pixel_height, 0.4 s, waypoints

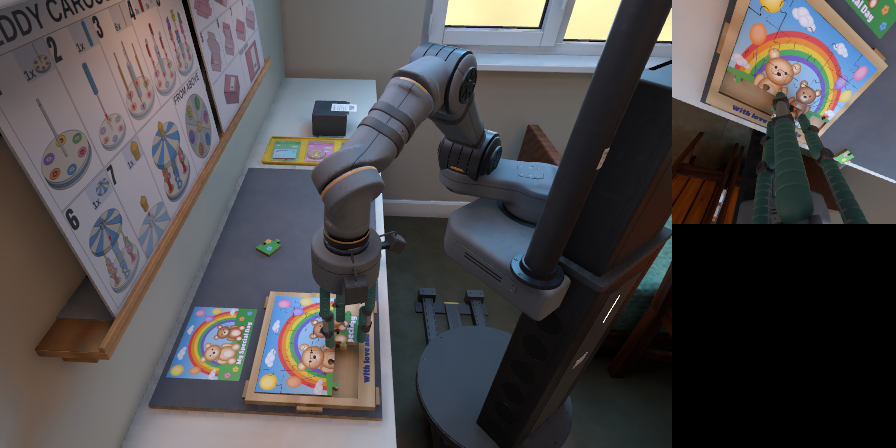R 17 584 459, 0 100 1, -95 0 33, 46. Base. Camera 633, 0 61 79, 100 -1 0

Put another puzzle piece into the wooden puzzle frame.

R345335044499498500490 B500500500
